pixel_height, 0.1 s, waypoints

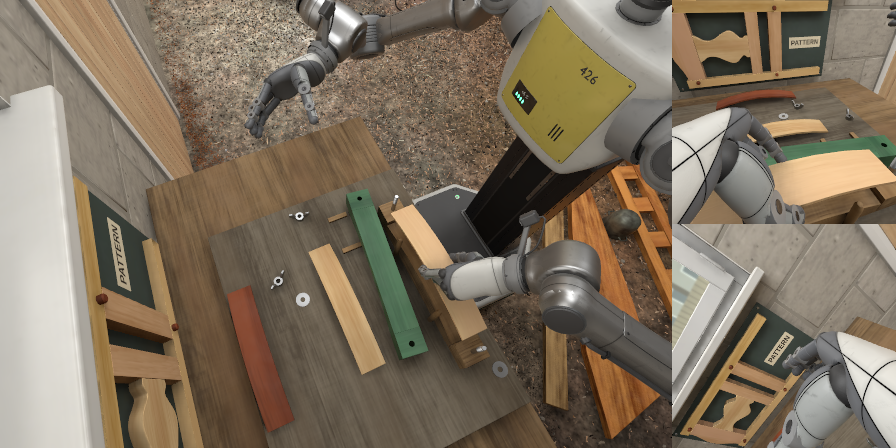R -105 501 450, -5 10 -99, -96 28 7, 104, tips 9 -10 133, 25 112 135, 7 113 135, -11 113 131. L 200 679 233, -21 84 50, 91 -1 41, 34, tips 13 -14 134, 16 -81 135, 7 -49 68, -12 -46 60. Base. Camera 835, -1 90 43, 100 1 0

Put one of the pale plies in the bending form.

R281119333500500500500 L436264144500500500485t501484498i501514497m500502502r500500500 B500500500
